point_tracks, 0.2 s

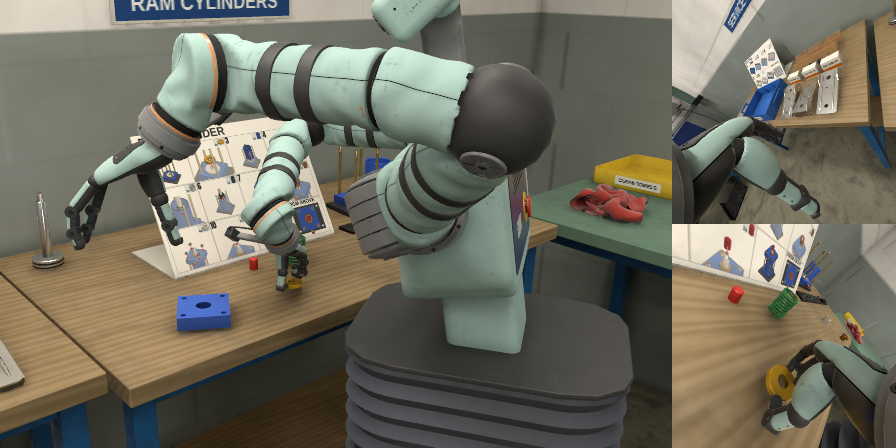R -83 119 1350, -2 94 33, 48 -28 83, 23, tips 13 15 90, 13 64 91, 5 37 57. L -223 14 765, -1 94 33, 100 0 3, 81, tips 13 10 103, 18 -89 104, 3 -90 105. Base. Camera 576, 1 -94 -33
0: (291.1, 226.0, 1.311)
1: (285.2, 289.5, 1.333)
2: (297.2, 281.5, 1.368)
3: (0.013, 0.015, 0.090)
4: (0.013, 0.064, 0.091)
5: (0.005, 0.037, 0.057)
10: (118.1, 125.6, 0.726)
11: (174.8, 235.9, 0.767)
12: (80.6, 235.7, 0.764)
13: (0.013, 0.010, 0.103)
14: (0.018, -0.089, 0.104)
15: (0.003, -0.090, 0.105)
base: (0.000, 0.000, 0.000)

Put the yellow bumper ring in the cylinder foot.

0: (290.9, 219.8, 1.307)
1: (287.3, 282.1, 1.335)
2: (295.1, 277.0, 1.358)
3: (0.013, 0.018, 0.089)
4: (0.014, 0.059, 0.090)
5: (0.005, 0.037, 0.056)
10: (118.1, 125.7, 0.726)
11: (174.7, 236.0, 0.767)
12: (80.6, 235.7, 0.764)
